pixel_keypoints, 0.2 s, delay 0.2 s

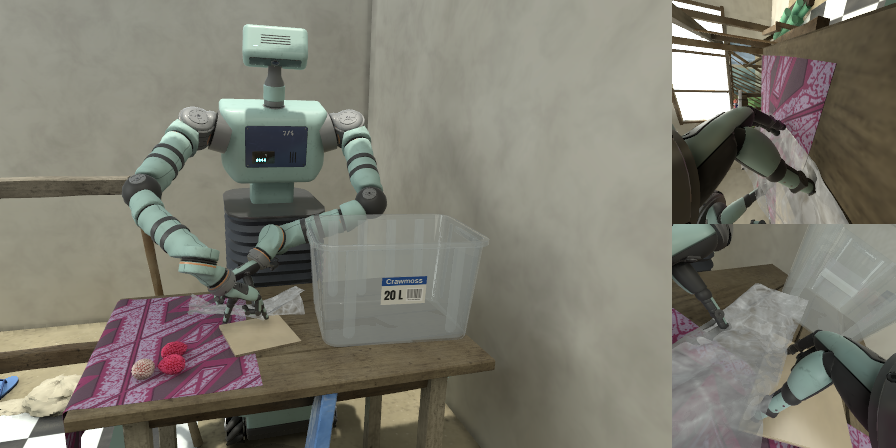R -213 223 1077, -8 87 48, 97 -4 24, 58, tips 13 -9 104, 13 86 105, 6 37 62. L -260 208 1184, 4 92 -39, 99 3 16, 77, tips 13 6 104, 17 -84 106, 4 -84 106. Camera 1109, 2 -97 -24

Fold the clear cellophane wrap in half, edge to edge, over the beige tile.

R410578495396641496425638495t500500500i500502499m500500500 L403552500417616499384616500t500499501i500496499m500500500
